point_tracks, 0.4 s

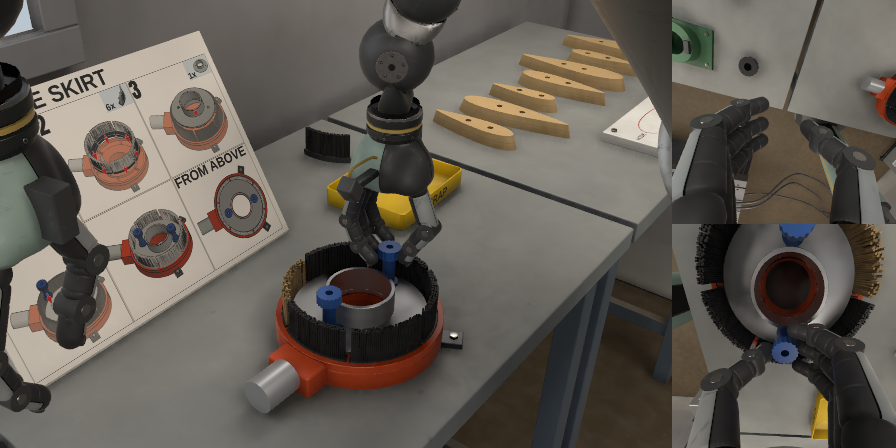R 64 27 908, 1 85 53, -85 -27 45, 24, tips 0 -20 145, 23 13 145, 0 21 147, -23 15 146. L -189 80 490, 0 85 53, 48 -46 75, 33, tips 0 27 145, 23 -24 147, 0 -24 147, -23 -24 147. Base. Camera 593, 0 -85 -53
0: (392.4, 154.0, 0.845)
1: (406.4, 250.9, 0.899)
2: (373.3, 240.5, 0.918)
3: (0.000, -0.020, 0.145)
4: (0.023, 0.013, 0.145)
5: (0.000, 0.021, 0.147)
6: (-0.023, 0.015, 0.146)
10: (-7.3, 183.7, 0.427)
11: (68.0, 326.3, 0.510)
12: (3.3, 375.8, 0.470)
13: (0.000, 0.027, 0.145)
14: (0.023, -0.024, 0.147)
15: (0.000, -0.024, 0.147)
16: (-0.023, -0.024, 0.147)
base: (0.000, 0.000, 0.000)

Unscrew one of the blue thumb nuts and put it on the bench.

0: (392.8, 153.8, 0.846)
1: (399.1, 255.7, 0.891)
2: (380.4, 235.2, 0.928)
3: (0.000, -0.022, 0.146)
4: (0.023, 0.015, 0.145)
5: (0.000, 0.024, 0.147)
6: (-0.023, 0.017, 0.146)
10: (-6.8, 183.3, 0.427)
11: (68.3, 325.8, 0.510)
12: (3.0, 375.7, 0.470)
14: (0.023, -0.025, 0.146)
15: (0.000, -0.025, 0.146)
16: (-0.023, -0.025, 0.146)
